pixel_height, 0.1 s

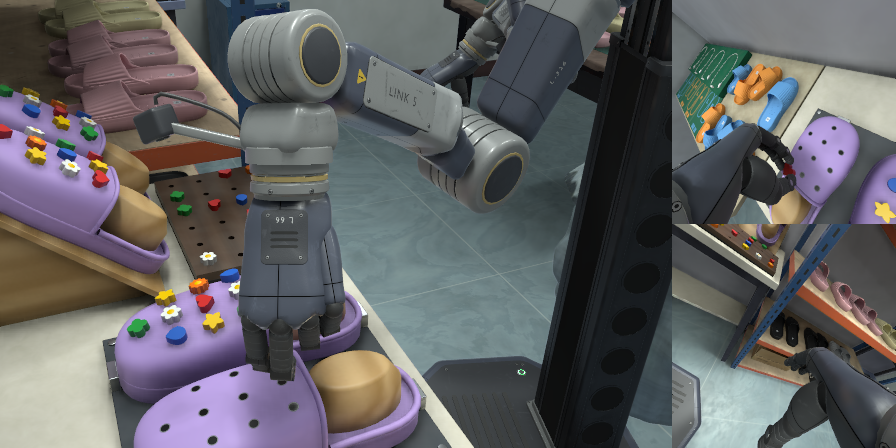R 201 511 1245, 0 100 0, -100 0 -9, 96, tips 15 -12 123, 21 106 124, 4 106 125, -13 107 122, -28 104 102. L -45 386 447, 3 97 26, 1 -26 97, 11, tips 15 -32 124, 24 -59 125, 6 -59 125, -10 -42 56, -22 -41 51. Base. Camera 523, 0 51 86, 100 -1 0

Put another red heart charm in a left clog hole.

R437122012500500500500 L283372129500483495489t501491497i499504499m500503499r500499499l500499499 B500500500
